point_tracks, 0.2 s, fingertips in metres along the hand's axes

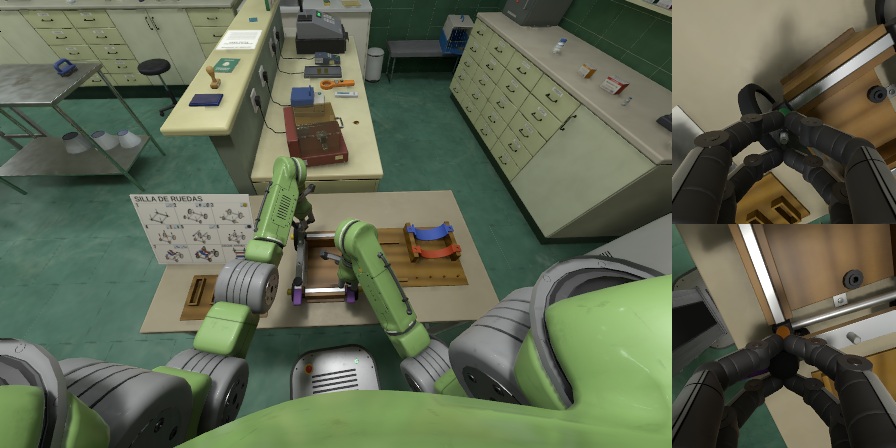R 43 170 694, 0 55 83, 27 -80 53, 0, tips 19 -7 146, 18 7 147, -18 6 146, -18 -8 146. L -125 2 809, 0 56 83, 81 48 -32, 0, tips 18 7 146, 18 -7 146, -18 -7 146, -18 7 146. Base. Head -8 56. Camera 821, 0 -56 -83
0: (351.5, 262.3, 0.594)
1: (348.2, 281.1, 0.689)
2: (349.8, 275.0, 0.699)
3 thumb: (0.019, -0.007, 0.146)
4 index: (0.018, 0.007, 0.147)
5 middle: (-0.018, 0.006, 0.146)
6 ring: (-0.018, -0.008, 0.146)
10: (295.6, 202.5, 0.709)
11: (302.5, 225.0, 0.806)
12: (298.3, 222.3, 0.812)
13 thumb: (0.018, 0.007, 0.146)
14 index: (0.018, -0.007, 0.146)
15 middle: (-0.018, -0.007, 0.146)
16 ring: (-0.018, 0.007, 0.146)
base: (0.000, 0.000, 0.000)
head: (-0.140, 0.979)

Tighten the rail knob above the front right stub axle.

0: (351.6, 262.0, 0.593)
1: (348.3, 280.9, 0.687)
2: (349.9, 274.9, 0.698)
3 thumb: (0.019, -0.008, 0.146)
4 index: (0.018, 0.009, 0.147)
5 middle: (-0.018, 0.008, 0.146)
6 ring: (-0.018, -0.009, 0.146)
10: (295.3, 202.5, 0.708)
11: (304.6, 226.6, 0.801)
12: (295.7, 220.7, 0.815)
13 thumb: (0.018, 0.020, 0.147)
14 index: (0.018, -0.020, 0.147)
15 middle: (-0.018, -0.019, 0.147)
16 ring: (-0.018, 0.019, 0.147)
head: (-0.138, 0.979)
